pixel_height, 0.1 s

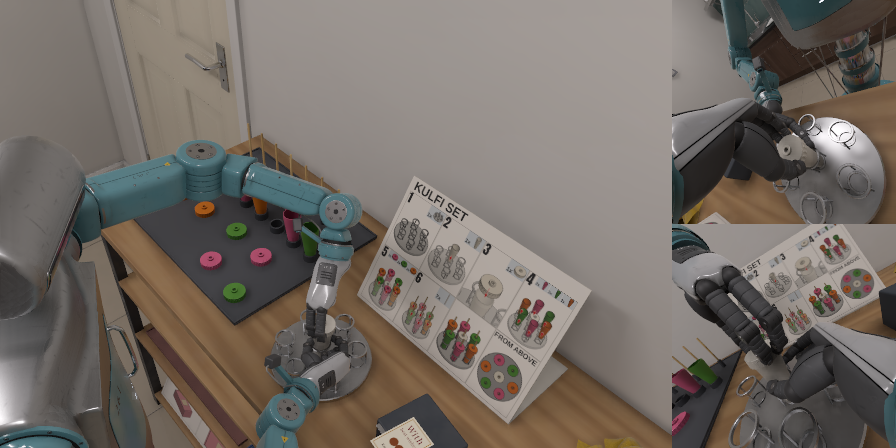R -20 1014 785, -18 34 92, 98 1 19, 16, tips 16 25 124, 16 68 125, 6 45 62. L -23 965 793, 0 100 0, 22 0 98, 42, tips 18 -17 125, 21 -74 125, 4 -75 125. Base. Camera 1083, 0 67 74, 100 -1 0

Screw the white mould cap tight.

R321340068500500500485t500523493i503478493m500500501 L321321117500500500503t499502500i499499500m500498500 B500500500
